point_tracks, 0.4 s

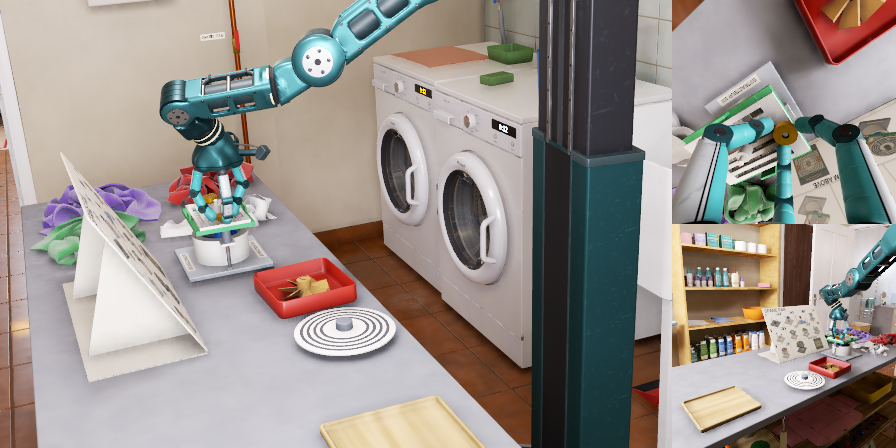R -215 -21 1741, 7 93 35, -67 31 -68, 30, tips 0 -23 152, 20 12 152, -20 12 152. Base. Camera 1514, -7 -94 -35
0: (215.5, 151.9, 1.698)
1: (232.7, 208.1, 1.758)
2: (213.1, 215.9, 1.724)
3: (0.000, -0.023, 0.152)
4: (0.020, 0.012, 0.152)
5: (-0.020, 0.012, 0.152)
base: (0.000, 0.000, 0.000)

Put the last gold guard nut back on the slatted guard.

0: (215.7, 151.9, 1.699)
1: (229.7, 207.7, 1.761)
2: (216.1, 216.3, 1.720)
4: (0.019, 0.011, 0.152)
5: (-0.020, 0.011, 0.152)
